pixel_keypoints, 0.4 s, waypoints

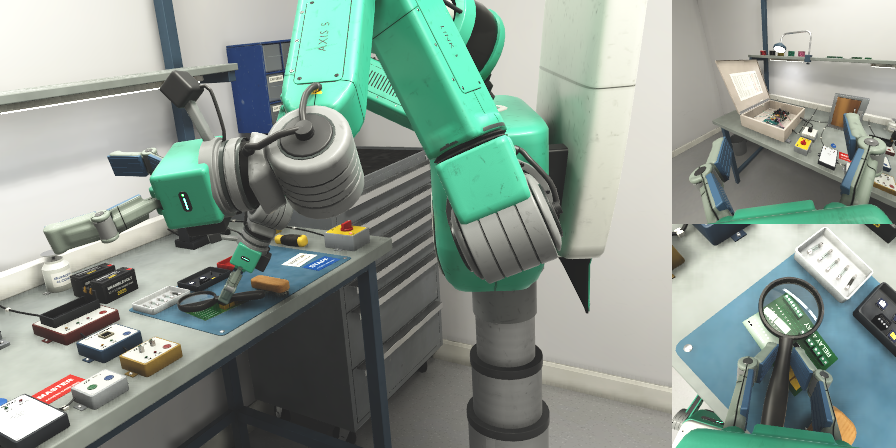R -235 152 1333, -47 84 26, 1 -29 96, 17. L -228 -23 563, -98 13 16, 7 -52 85, 116. Base. Camera 534, -10 -95 -29

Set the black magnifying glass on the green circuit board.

R414535501390607507392601495 L373432500277411500214521500 B500500500
